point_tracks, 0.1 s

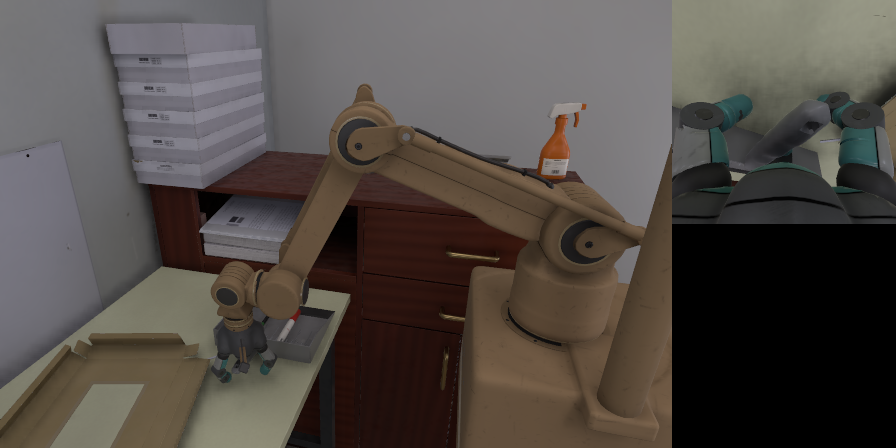R -201 306 980, -1 86 51, -96 -14 22, 72, tips 0 -47 120, 40 23 120, -40 23 120. Camera 699, 0 -92 -40
0: (238.4, 321.2, 0.918)
1: (263.3, 366.1, 0.970)
2: (224.9, 357.2, 0.990)
3: (0.000, -0.047, 0.120)
4: (0.040, 0.023, 0.120)
5: (-0.040, 0.023, 0.120)

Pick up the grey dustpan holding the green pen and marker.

0: (238.5, 321.3, 0.918)
1: (261.1, 365.7, 0.971)
2: (227.2, 357.8, 0.989)
3: (0.000, -0.039, 0.120)
4: (0.032, 0.018, 0.120)
5: (-0.032, 0.018, 0.120)
